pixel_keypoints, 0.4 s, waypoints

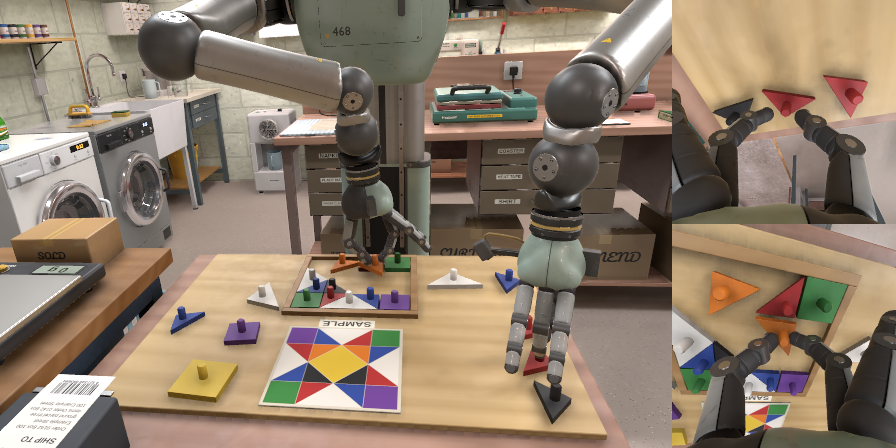R 73 59 920, 16 91 37, 98 -20 6, 9, tips 0 -15 145, 23 99 133, 0 12 147, -23 95 135. L 274 153 650, 1 96 27, 47 -25 85, 23, tips 0 21 145, 23 -102 129, 0 -19 146, -23 -103 129. Base. Camera 1243, -6 -93 -36

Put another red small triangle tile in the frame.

R530467508533557507543554507t500502499i500500500m500497499r500500499 L711555508704670510700693504t500500500i500500500m500500500r500500500 B500500500
